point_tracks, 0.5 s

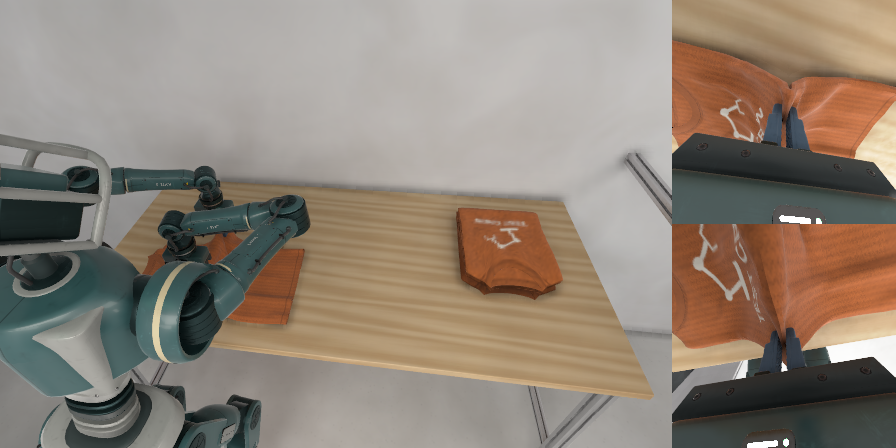R -397 160 1083, 4 75 66, 99 6 -12, 8. L -370 26 1233, 4 75 66, 99 7 -13, 8. Base. Camera 1751, -4 -74 -67
0: (183.5, 249.5, 1.004)
1: (191.5, 278.6, 1.085)
2: (200.8, 279.3, 1.082)
10: (212.1, 202.2, 1.153)
11: (225.4, 231.4, 1.231)
12: (217.3, 230.8, 1.235)
base: (0.000, 0.000, 0.000)

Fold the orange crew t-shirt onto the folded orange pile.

0: (176.8, 234.5, 0.969)
1: (186.3, 266.0, 1.049)
2: (194.6, 266.7, 1.046)
10: (207.6, 187.8, 1.118)
11: (221.1, 218.8, 1.196)
12: (213.7, 218.2, 1.200)
